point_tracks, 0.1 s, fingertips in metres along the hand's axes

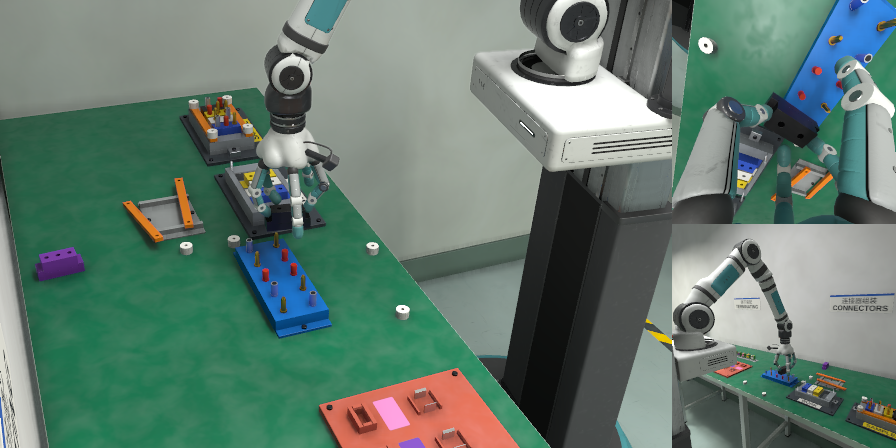R -86 -36 1490, -4 85 53, -100 -7 5, 49, tips 0 -35 146, 89 -29 145, 21 32 147, -15 20 143, -90 -29 145. Base. Camera 884, 3 -85 -53
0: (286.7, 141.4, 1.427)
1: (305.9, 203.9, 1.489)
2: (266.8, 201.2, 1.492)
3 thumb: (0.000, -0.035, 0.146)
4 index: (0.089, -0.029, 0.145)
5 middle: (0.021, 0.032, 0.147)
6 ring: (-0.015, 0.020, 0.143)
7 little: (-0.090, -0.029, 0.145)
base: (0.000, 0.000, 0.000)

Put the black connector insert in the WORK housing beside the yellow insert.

0: (277.7, 126.4, 1.474)
1: (293.0, 186.7, 1.538)
2: (263.0, 185.2, 1.539)
3 thumb: (0.000, -0.027, 0.144)
4 index: (0.090, -0.029, 0.144)
5 middle: (0.017, 0.019, 0.143)
6 ring: (-0.016, 0.023, 0.144)
7 little: (-0.089, -0.029, 0.145)
